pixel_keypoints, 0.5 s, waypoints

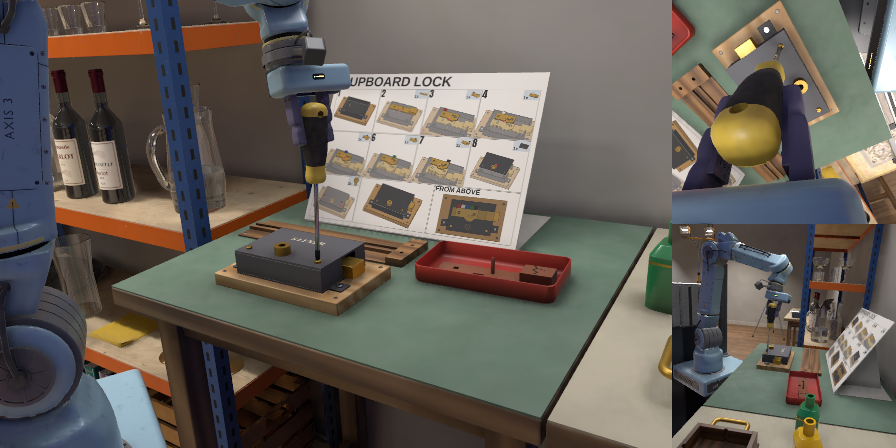R -43 -114 789, 17 98 6, -82 18 -54, 31. Base. Camera 375, -7 -94 -32

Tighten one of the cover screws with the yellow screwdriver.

R445234497467372484451376513 B500500500
